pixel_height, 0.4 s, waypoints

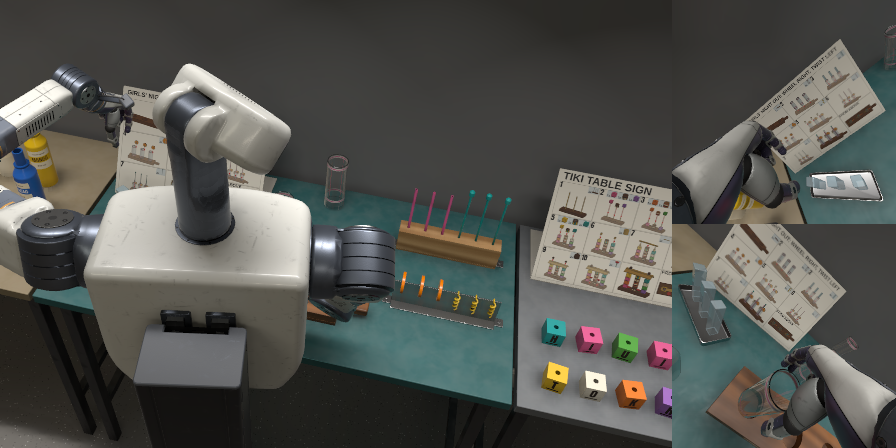R -205 1122 1049, 0 100 0, 13 0 99, 82, tips 15 -2 125, 24 95 126, 7 95 126, -10 41 64, -22 40 58. L -437 968 1224, 0 100 0, -25 0 -97, 27, tips 15 -18 124, 15 -76 126, 6 -43 75, -10 -40 66, -21 -39 59. Base. Camera 1281, 5 71 70, 100 -7 0

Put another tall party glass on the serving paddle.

R227214209500500500501t500499500i500500500m500500500r500500501l501499501 L120134313500499500499t500500500i500500500m500501499r500500498l501500500 B500500500
